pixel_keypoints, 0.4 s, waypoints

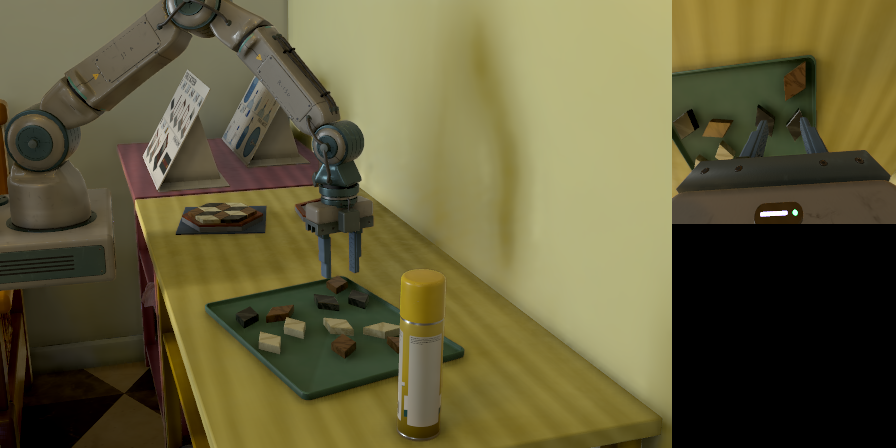R 8 77 1518, 2 96 28, 88 -15 46, 45. Base. Camera 592, 0 -95 -30

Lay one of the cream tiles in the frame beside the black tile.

R500504427482611433519604428 B500500500
